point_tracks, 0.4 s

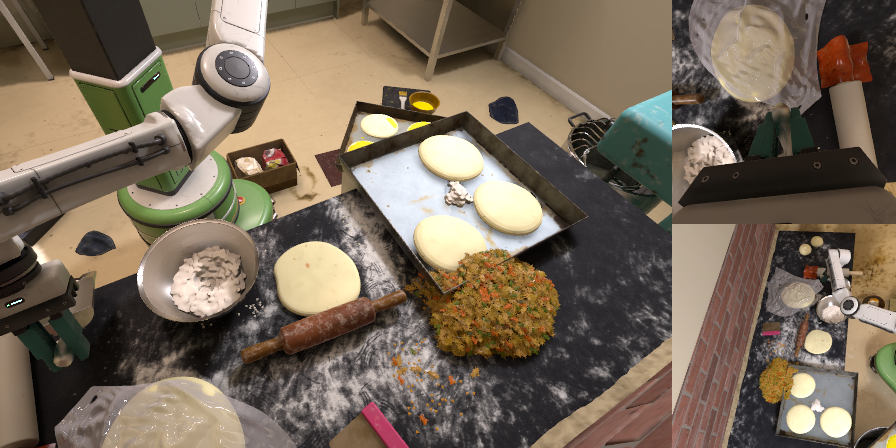R -359 172 502, 19 85 49, -87 38 -32, 21. Camera 653, 4 -59 -80
0: (12.4, 282.4, 0.443)
1: (83.9, 344.1, 0.509)
2: (50.2, 359.1, 0.495)

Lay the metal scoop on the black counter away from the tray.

0: (47.1, 322.4, 0.480)
1: (101.6, 369.9, 0.556)
2: (87.0, 376.7, 0.549)
